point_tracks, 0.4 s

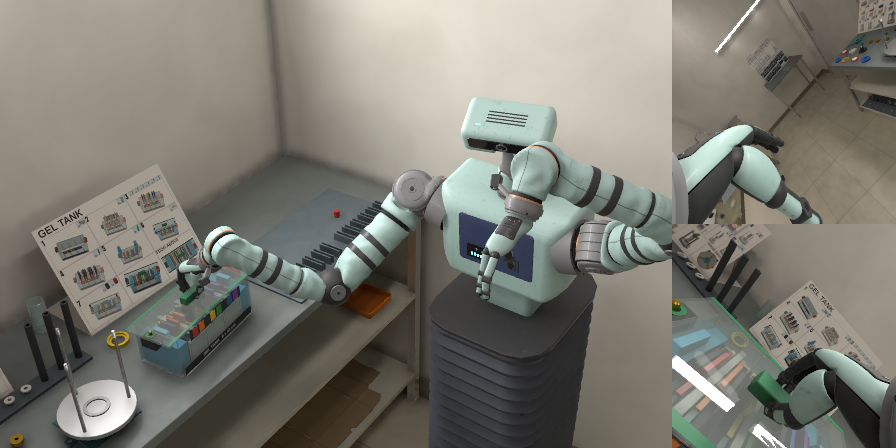R -353 165 2006, -6 81 59, -85 -35 39, 17, tips 13 22 104, 19 51 105, 3 53 105. L 276 92 1416, 4 84 54, 62 -44 65, 81, tips 13 10 103, 18 -89 104, 3 -90 105. Base. Camera 2203, -4 -84 -54
0: (187.8, 252.0, 1.935)
1: (195.9, 293.7, 1.999)
2: (183.9, 287.8, 2.013)
3: (0.013, 0.022, 0.104)
4: (0.019, 0.051, 0.105)
5: (0.003, 0.053, 0.105)
10: (500.2, 217.5, 1.352)
11: (509.9, 262.8, 1.449)
12: (480.9, 291.2, 1.384)
13: (0.013, 0.010, 0.103)
14: (0.018, -0.089, 0.104)
15: (0.003, -0.090, 0.105)
base: (0.000, 0.000, 0.000)

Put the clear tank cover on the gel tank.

0: (187.6, 252.2, 1.936)
1: (195.5, 293.9, 1.999)
2: (184.0, 288.4, 2.013)
3: (0.014, 0.022, 0.104)
10: (500.2, 217.5, 1.352)
11: (510.0, 262.8, 1.448)
12: (481.0, 291.2, 1.383)
